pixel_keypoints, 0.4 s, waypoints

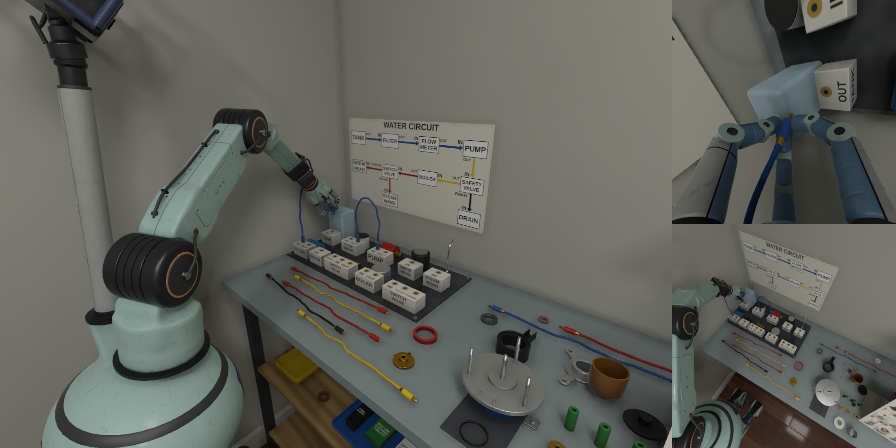R -13 -60 1343, 49 51 71, -87 36 34, 9, tips 0 -11 146, 14 9 146, -8 5 145. Base. Camera 590, -5 -93 -38

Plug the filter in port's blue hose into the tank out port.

R478447497495477497492478494t500514493i484487489m515492490 B500500500
